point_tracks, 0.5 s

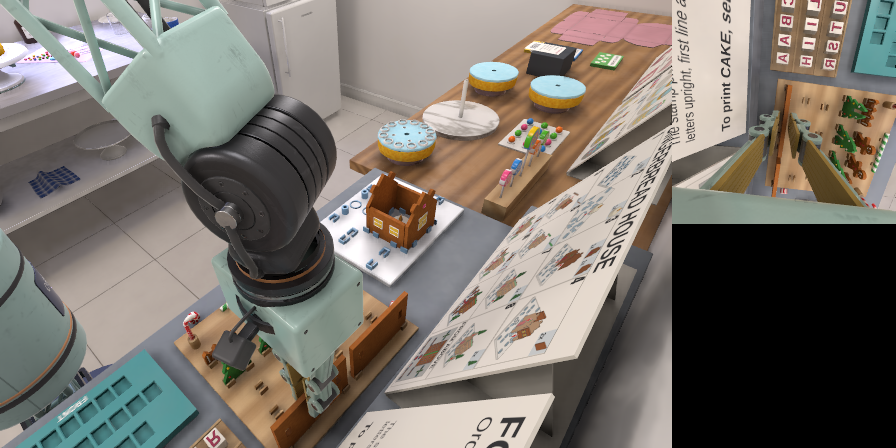R -32 212 519, 6 74 67, -73 -43 53, 18. Base. Camera 1494, -6 -74 -67
0: (298.8, 338.2, 0.438)
1: (320.2, 399.4, 0.509)
2: (299.6, 380.1, 0.529)
base: (0.000, 0.000, 0.000)

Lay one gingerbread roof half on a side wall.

0: (297.8, 339.0, 0.440)
1: (316.8, 397.3, 0.513)
2: (301.7, 383.2, 0.528)
